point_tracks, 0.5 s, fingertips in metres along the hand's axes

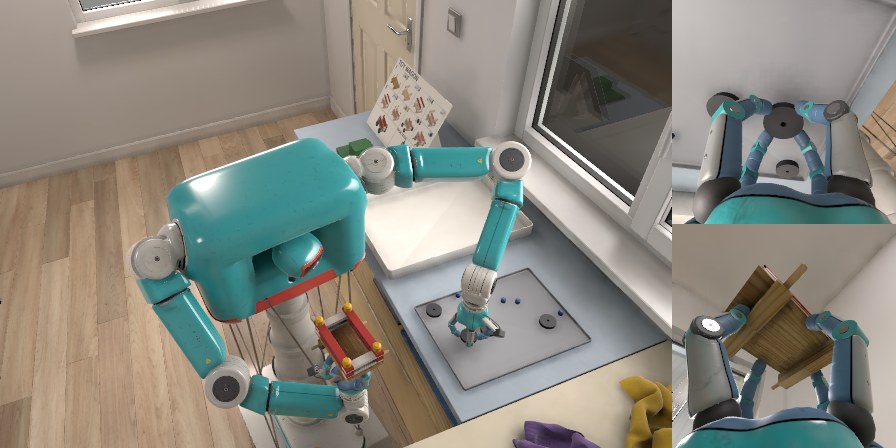R 26 256 1046, -7 -73 -68, 48 57 -67, 93, tips 0 -53 123, 39 0 123, 0 53 123, -41 0 124. L 349 291 1365, 6 74 67, -22 67 -71, 38, tips 0 25 123, 26 0 122, 0 -27 122, -26 0 122. Base. Camera 1203, -6 -73 -68
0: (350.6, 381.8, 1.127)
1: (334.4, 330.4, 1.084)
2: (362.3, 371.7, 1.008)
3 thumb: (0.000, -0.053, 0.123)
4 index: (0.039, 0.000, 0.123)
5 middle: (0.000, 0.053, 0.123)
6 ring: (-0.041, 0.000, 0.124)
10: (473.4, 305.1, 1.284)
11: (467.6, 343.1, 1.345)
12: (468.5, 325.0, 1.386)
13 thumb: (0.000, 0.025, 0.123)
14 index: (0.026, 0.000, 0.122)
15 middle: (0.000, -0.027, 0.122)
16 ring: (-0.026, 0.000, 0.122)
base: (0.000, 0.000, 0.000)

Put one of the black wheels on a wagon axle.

0: (350.6, 381.7, 1.127)
1: (336.0, 332.8, 1.079)
2: (360.2, 368.7, 1.013)
3 thumb: (0.000, -0.012, 0.112)
4 index: (-0.010, 0.000, 0.094)
5 middle: (0.000, -0.002, 0.103)
6 ring: (0.008, 0.000, 0.096)
10: (470.9, 300.0, 1.204)
11: (451.7, 344.5, 1.239)
12: (453.2, 334.1, 1.277)
13 thumb: (0.000, 0.012, 0.117)
14 index: (0.010, 0.000, 0.116)
15 middle: (0.000, -0.009, 0.115)
16 ring: (-0.009, 0.000, 0.116)
